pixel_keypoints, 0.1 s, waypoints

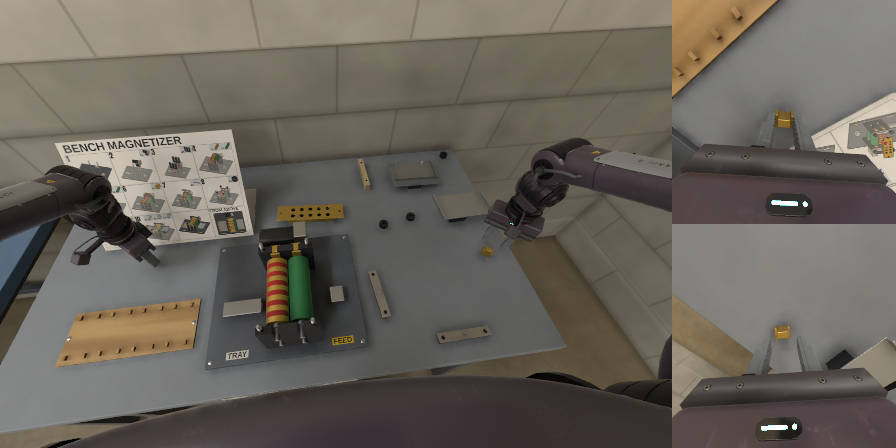R 427 47 738, -1 58 81, -84 -44 31, 37. L -500 95 739, -1 59 81, -85 -43 30, 25. Base. Camera 1510, 0 -59 -81

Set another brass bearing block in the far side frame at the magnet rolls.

R681484499667532499646517500 L282503426308539434317549436 B500500500
